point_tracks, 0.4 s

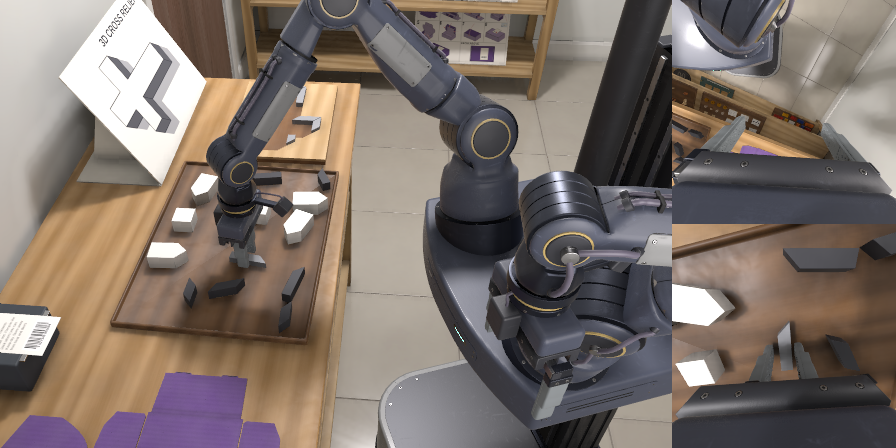R -170 57 1253, 2 72 69, -23 67 -70, 29. L 206 158 749, 1 72 69, 26 66 -70, 110. Base. Camera 930, -1 -72 -69
0: (238.1, 206.0, 1.170)
1: (249.7, 243.8, 1.270)
2: (241.3, 262.2, 1.235)
10: (537.7, 293.2, 0.666)
11: (544.2, 411.6, 0.703)
12: (492.4, 318.1, 0.795)
base: (0.000, 0.000, 0.000)

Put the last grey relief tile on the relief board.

0: (238.1, 206.1, 1.169)
1: (247.9, 247.6, 1.262)
2: (242.9, 258.5, 1.242)
10: (537.5, 293.5, 0.666)
11: (544.1, 411.8, 0.703)
12: (492.2, 318.4, 0.794)
